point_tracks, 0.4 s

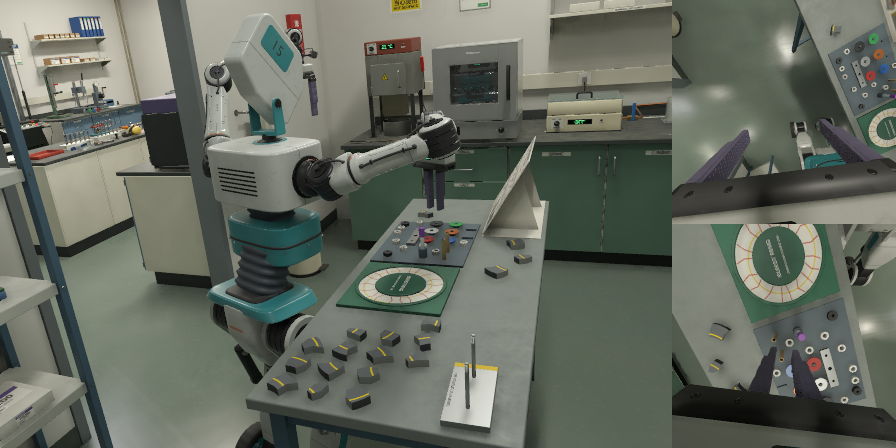R 307 -59 1666, 9 94 32, -64 -19 74, 28. L -127 -409 1975, 10 94 32, 73 15 -66, 128. Base. Camera 1519, -10 -94 -32
0: (433.0, 166.1, 1.627)
1: (440.5, 205.3, 1.649)
2: (428.4, 202.7, 1.684)
10: (296.2, 77.2, 1.936)
11: (314.6, 111.2, 1.926)
12: (286.6, 110.7, 2.024)
base: (0.000, 0.000, 0.000)

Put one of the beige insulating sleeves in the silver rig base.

0: (440.1, 186.7, 1.628)
1: (447.6, 225.6, 1.649)
2: (435.7, 222.5, 1.685)
